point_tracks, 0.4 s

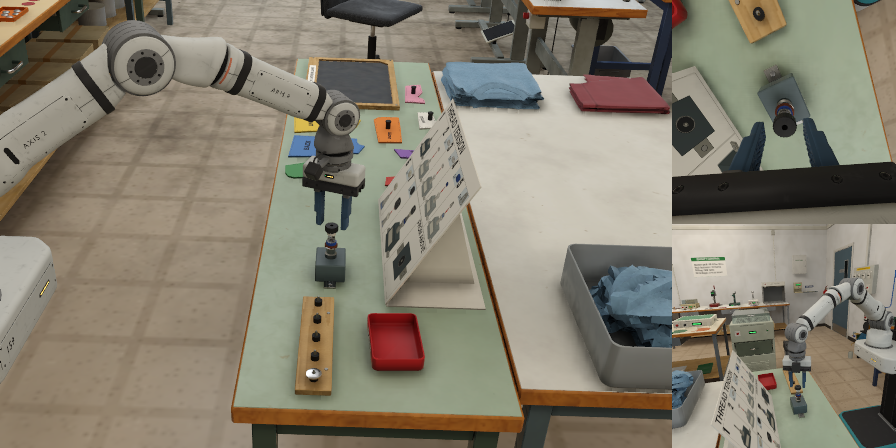R -7 -7 1505, -3 86 50, -93 -20 29, 40. Base. Camera 877, 3 -86 -50
0: (333.2, 163.7, 1.445)
1: (345.9, 222.3, 1.496)
2: (317.2, 216.1, 1.514)
base: (0.000, 0.000, 0.000)

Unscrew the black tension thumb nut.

0: (332.7, 169.1, 1.451)
1: (345.4, 227.2, 1.503)
2: (316.7, 221.0, 1.520)
